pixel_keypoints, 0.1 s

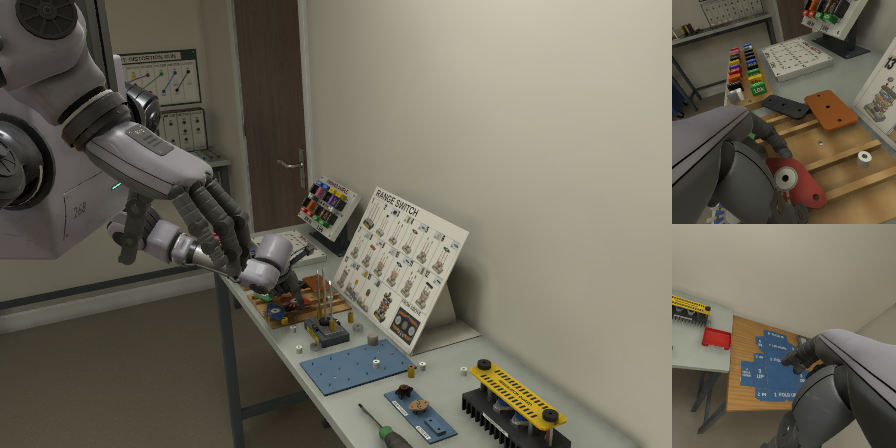R -153 30 645, 4 94 33, 99 0 -12, 96, tips 15 -12 123, 26 105 124, 5 106 125, -16 106 122, -40 102 103. L -101 191 1634, 38 82 43, 46 24 -86, 32, tips 15 -14 124, 23 -76 125, 5 -45 63, -12 -43 56, -28 -40 51. Base. Camera 752, -4 -94 -33

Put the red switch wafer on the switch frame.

R333367500 L442554502464615503459607496t501490499i499509498m500500500r500500500l500500500 B500500500
